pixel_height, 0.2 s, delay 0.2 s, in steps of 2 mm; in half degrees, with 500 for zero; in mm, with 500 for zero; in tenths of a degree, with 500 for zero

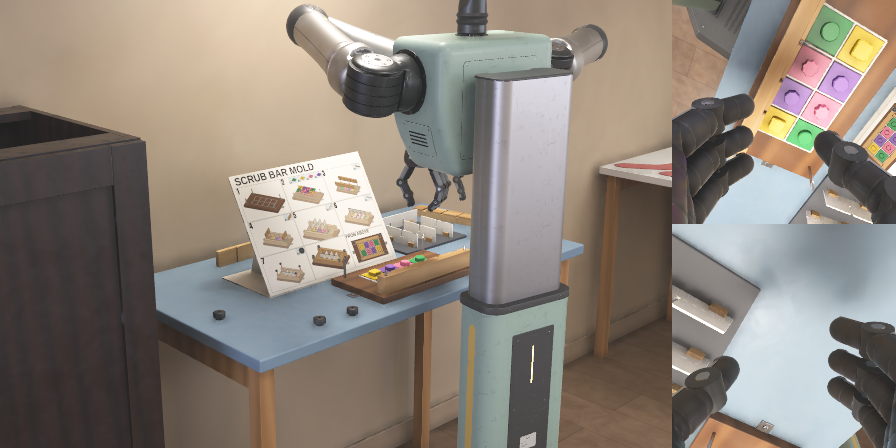R 382 668 2525, -1 100 0, 98 1 -19, 59, tips 0 -40 145, 23 38 146, 0 38 147, -23 37 147. L 202 590 2183, 1 100 -1, -90 1 43, 40, tips 0 30 145, 23 -28 147, 0 -28 147, -23 -28 147. Base. Camera 1638, 0 28 96, 100 1 0

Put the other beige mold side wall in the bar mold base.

R478191485500577500501t500500500i500500500m500500500r500500500 L399168554500440500500t500500500i500500500m500500500r500500500 B500500500
